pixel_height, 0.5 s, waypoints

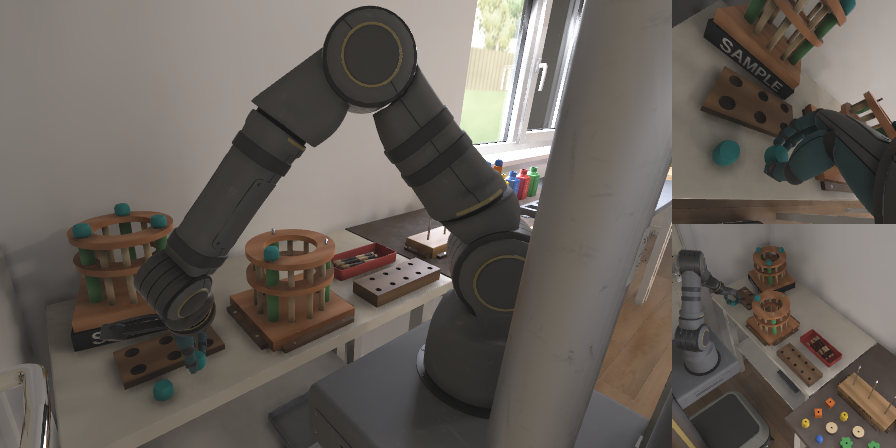R -206 396 466, 0 100 0, -18 0 98, 21, tips 13 21 104, 20 55 105, 5 55 106. Base. Camera 442, 1 34 94, 100 -3 0

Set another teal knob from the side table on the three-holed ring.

R189277180500435499485t500504499i499498500m500496498 B500500500
